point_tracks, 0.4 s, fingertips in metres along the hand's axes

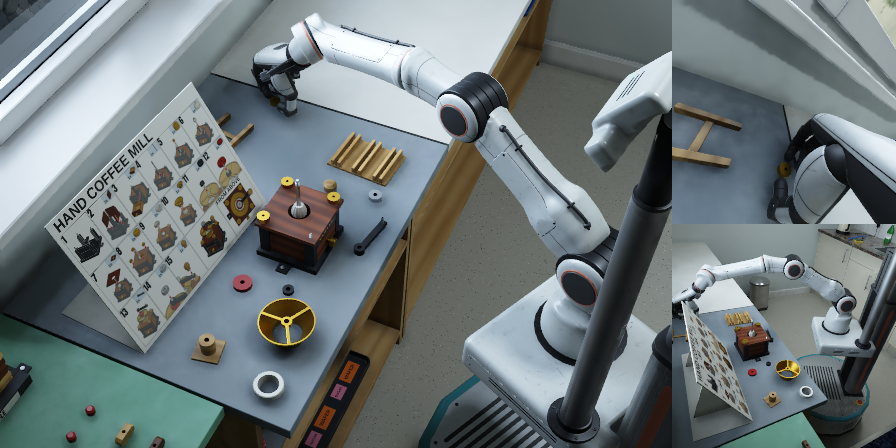R -138 -274 2118, 0 67 74, -58 -61 55, 19, tips 24 38 154, 24 95 156, 9 61 105, -14 57 94, -30 55 85. Base. Camera 1389, -1 -67 -74
0: (272.4, 61.6, 2.028)
1: (279.6, 107.9, 2.107)
2: (270.4, 98.7, 2.128)
3 thumb: (0.024, 0.038, 0.154)
4 index: (0.024, 0.095, 0.156)
5 middle: (0.009, 0.061, 0.105)
6 ring: (-0.014, 0.057, 0.094)
7 little: (-0.030, 0.055, 0.085)
base: (0.000, 0.000, 0.000)

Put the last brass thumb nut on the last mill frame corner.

0: (272.0, 62.3, 2.030)
1: (279.5, 108.3, 2.109)
2: (270.8, 99.7, 2.129)
3 thumb: (0.024, 0.040, 0.154)
4 index: (0.024, 0.092, 0.156)
5 middle: (0.009, 0.061, 0.106)
6 ring: (-0.014, 0.057, 0.093)
7 little: (-0.030, 0.056, 0.085)
